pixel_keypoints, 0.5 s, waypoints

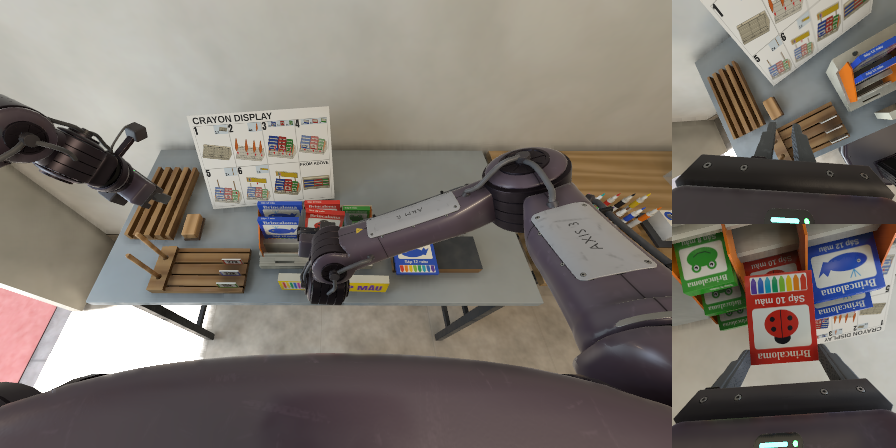R -26 -17 656, -5 -60 80, -99 -7 -11, 93. L -397 -66 615, 0 17 99, 82 56 -10, 22. Base. Head 0 57. Camera 773, 0 -54 -84

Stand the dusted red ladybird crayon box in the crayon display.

R492544521511496517470491520 L282428500330463500316447500 B500500500
